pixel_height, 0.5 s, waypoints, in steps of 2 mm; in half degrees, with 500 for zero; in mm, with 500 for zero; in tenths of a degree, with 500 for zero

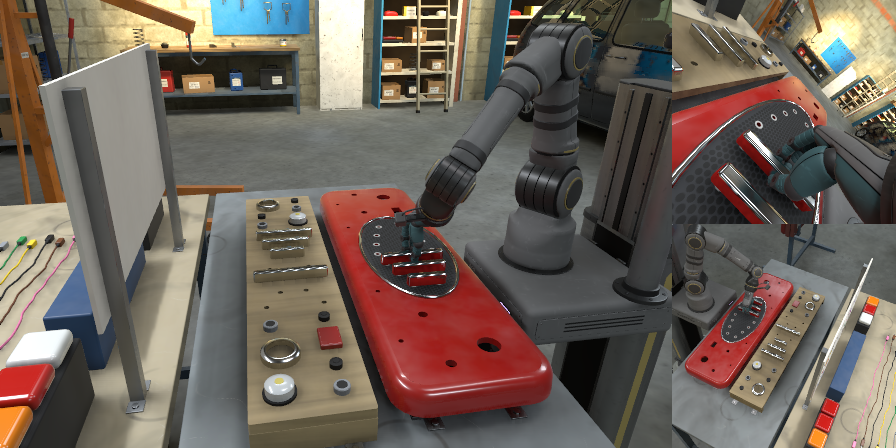R 148 441 841, 0 100 1, -18 -1 98, 8, tips 13 29 104, 21 49 105, 4 50 104. Base. Camera 1374, 0 41 91, 100 0 0

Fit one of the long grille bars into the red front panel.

R412253468500499500504t500499500i500501500m500502500 B500500500
